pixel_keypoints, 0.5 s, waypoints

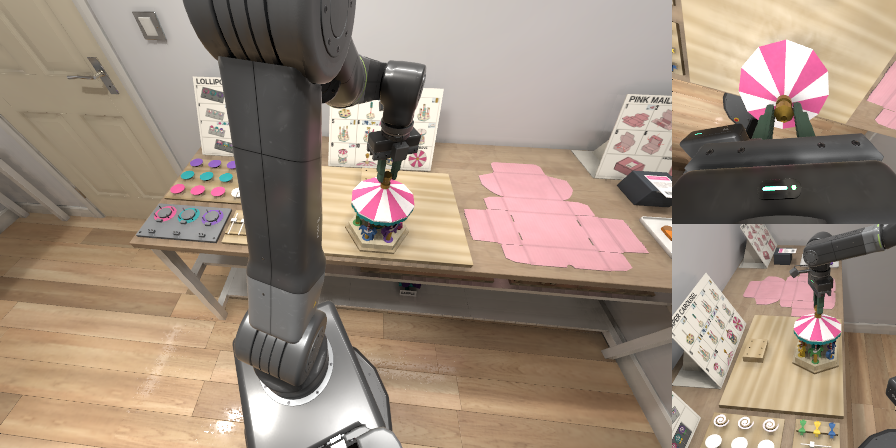R 132 -126 675, 0 64 77, 96 -21 18, 26. Camera 685, 0 -64 -77

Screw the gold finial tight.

R558364500542425508557427491
